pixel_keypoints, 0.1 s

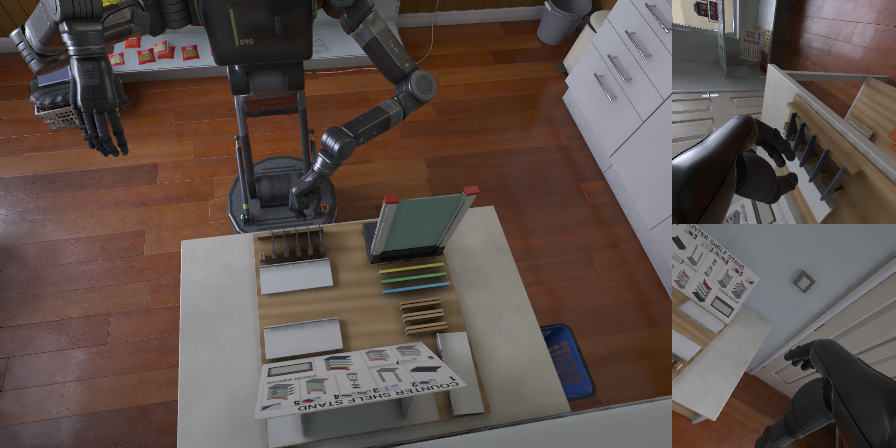R -418 -192 843, -4 48 87, 15 87 -47, 96, tips 15 -12 123, 21 106 124, 4 106 125, -13 107 122, -28 104 102. L -77 -25 1202, 10 93 36, 99 -9 -6, 12, tips 15 -33 125, 24 -60 125, 6 -61 125, -10 -40 66, -21 -39 60. Base. Camera 1981, 4 -48 -88

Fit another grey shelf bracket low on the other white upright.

R261282500 L448438490461497497447499495t500500500m500500500r500500499l500500500 B500500500
